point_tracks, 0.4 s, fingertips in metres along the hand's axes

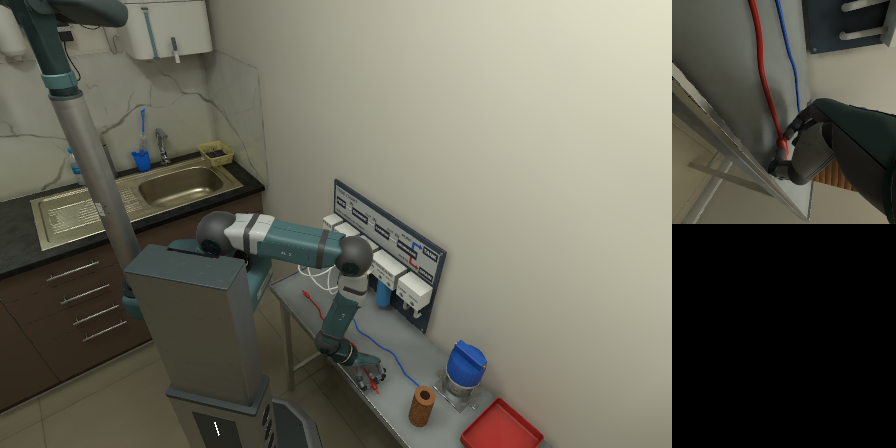R 124 522 1205, 28 96 4, 87 -27 41, 7, tips 17 31 107, 18 62 108, 7 43 75. Base. Camera 1933, 3 -81 -59
0: (363.3, 350.5, 1.200)
1: (370.4, 387.8, 1.200)
2: (377.3, 384.0, 1.210)
3 thumb: (0.017, 0.031, 0.107)
4 index: (0.018, 0.062, 0.108)
5 middle: (0.007, 0.043, 0.075)
base: (0.000, 0.000, 0.000)

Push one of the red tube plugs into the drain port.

0: (364.1, 350.9, 1.204)
1: (371.2, 388.0, 1.204)
2: (378.0, 384.3, 1.214)
3 thumb: (0.018, 0.032, 0.105)
4 index: (0.019, 0.058, 0.108)
